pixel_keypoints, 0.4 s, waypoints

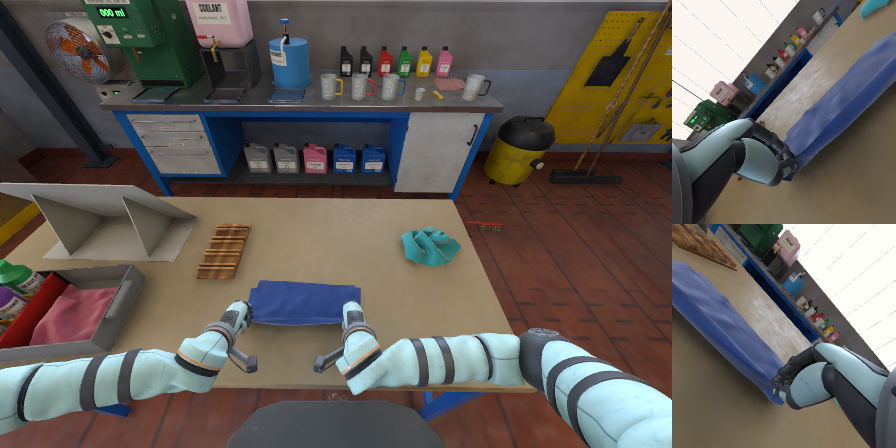R 32 235 622, 0 50 87, 0 -87 50, 0, tips 12 37 102, 18 46 104, 5 47 104. L -215 235 623, 0 50 87, -1 87 -50, 0, tips 15 -36 102, 17 -48 104, 3 -44 103. Base. Head 0 45. Camera 1505, 0 -69 -72

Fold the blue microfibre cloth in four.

R515664474512675485512661483t506530481i497480489m499490495 L391664473409674485410660483t503471481i500522488m501508496 B500500500
